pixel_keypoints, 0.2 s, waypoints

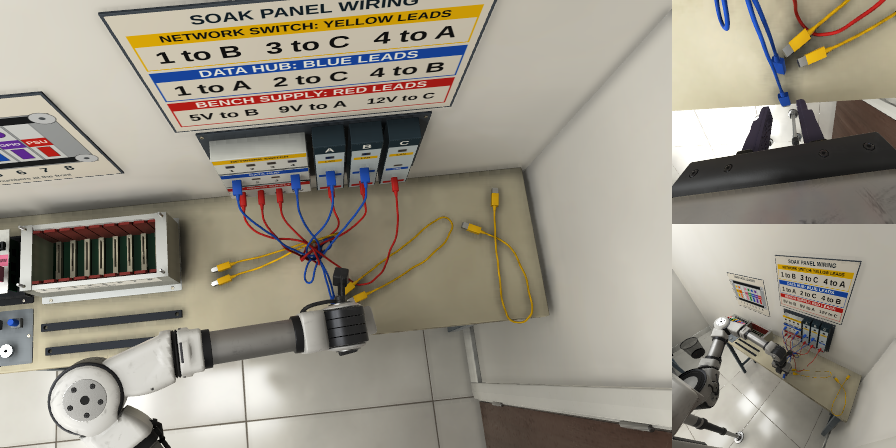R 7 194 1114, -2 18 98, 97 -25 7, 34. Base. Camera 1189, 0 -25 -97

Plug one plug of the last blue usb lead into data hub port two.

R505652504489659504517648504 B500500500
